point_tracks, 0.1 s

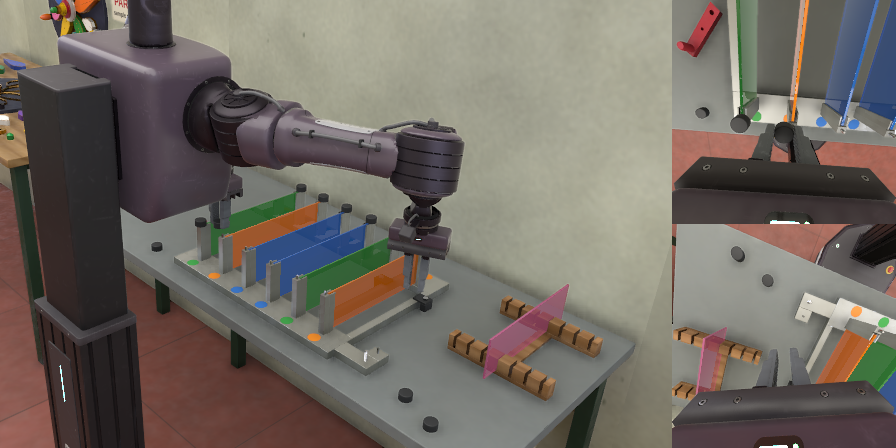R 152 114 1413, -5 90 44, -95 -19 27, 16. L -268 -8 1684, -6 90 44, 72 34 -60, 26. Base. Camera 891, 6 -90 -44
0: (419.9, 226.3, 1.361)
1: (422.6, 283.8, 1.408)
2: (404.3, 279.9, 1.418)
10: (218.4, 171.1, 1.632)
11: (225.1, 222.8, 1.670)
12: (212.6, 215.9, 1.698)
base: (0.000, 0.000, 0.000)

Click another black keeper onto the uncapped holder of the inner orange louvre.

0: (419.7, 226.2, 1.361)
1: (422.4, 283.7, 1.408)
2: (404.2, 279.8, 1.418)
10: (221.1, 175.2, 1.622)
11: (224.5, 225.2, 1.669)
12: (218.9, 222.1, 1.681)
